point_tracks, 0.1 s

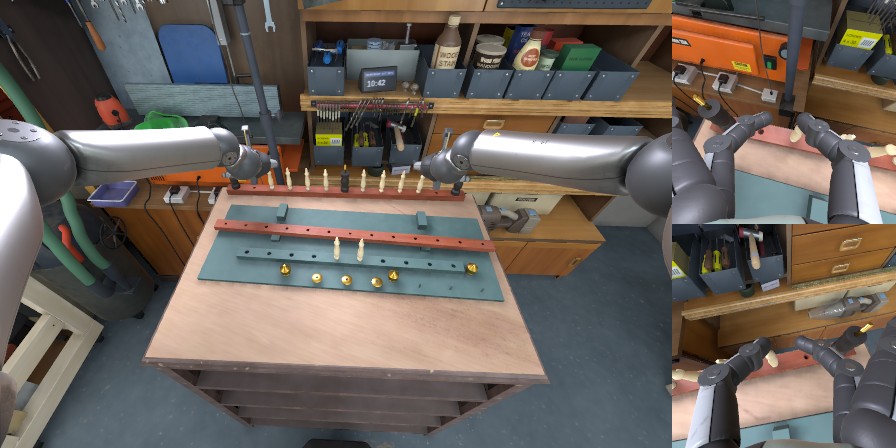R 284 -165 851, 17 -17 97, 98 13 -15, 24, tips 0 -22 146, 23 101 131, 0 19 146, -23 100 132. L -230 -177 868, -10 -18 98, 99 -8 9, 25, tips 0 23 146, 23 -103 129, 0 -20 146, -23 -102 129. Base. Head 3 48. Camera 646, 0 -67 -74
0: (438.9, 166.1, 0.734)
1: (424.0, 166.2, 0.854)
2: (439.3, 167.7, 0.847)
3: (0.000, -0.022, 0.146)
4: (0.023, 0.101, 0.131)
5: (0.000, 0.019, 0.146)
6: (-0.023, 0.100, 0.132)
10: (251.1, 163.1, 0.751)
11: (266.0, 163.6, 0.870)
12: (251.0, 164.5, 0.866)
13: (0.000, 0.023, 0.146)
14: (0.023, -0.103, 0.129)
15: (0.000, -0.020, 0.146)
16: (-0.023, -0.102, 0.129)
base: (0.000, 0.000, 0.000)
head: (0.050, 0.832)

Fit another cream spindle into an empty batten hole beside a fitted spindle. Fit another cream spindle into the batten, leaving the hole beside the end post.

0: (439.3, 166.0, 0.732)
1: (424.5, 166.1, 0.852)
2: (439.5, 167.6, 0.845)
3: (0.000, -0.021, 0.145)
4: (0.023, 0.103, 0.129)
6: (-0.023, 0.103, 0.129)
10: (251.2, 162.0, 0.748)
11: (266.4, 162.7, 0.867)
12: (250.6, 163.6, 0.863)
13: (0.000, 0.024, 0.146)
